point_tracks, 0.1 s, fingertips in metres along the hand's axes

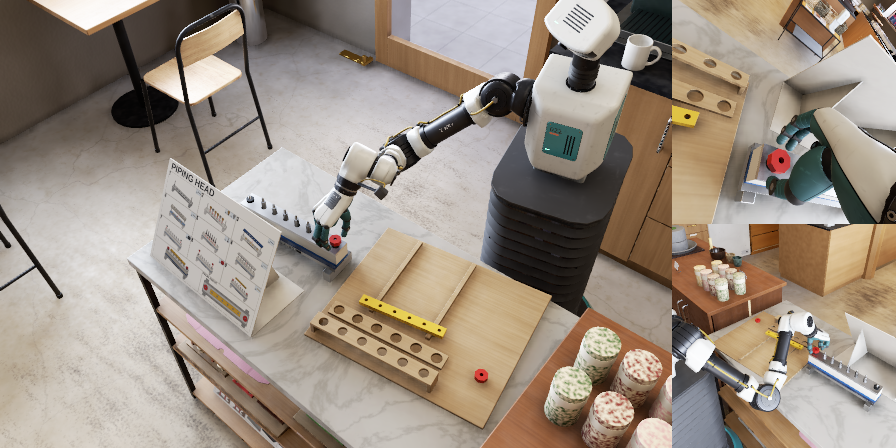R -3 38 1667, 6 69 72, -77 49 -40, 43, tips 15 18 124, 24 76 125, 6 75 125, -10 41 66, -21 40 59. Base. Camera 2160, -6 -69 -73
0: (331.0, 204.7, 1.580)
1: (343.4, 231.7, 1.679)
2: (324.5, 243.9, 1.654)
3 thumb: (0.015, 0.018, 0.124)
4 index: (0.024, 0.076, 0.125)
5 middle: (0.006, 0.075, 0.125)
6 ring: (-0.010, 0.041, 0.066)
7 little: (-0.021, 0.040, 0.059)
base: (0.000, 0.000, 0.000)

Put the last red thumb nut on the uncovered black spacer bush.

0: (331.3, 202.0, 1.571)
1: (343.9, 229.1, 1.670)
2: (324.8, 241.6, 1.645)
3 thumb: (0.015, 0.017, 0.124)
5 middle: (0.006, 0.076, 0.125)
7 little: (-0.021, 0.039, 0.060)
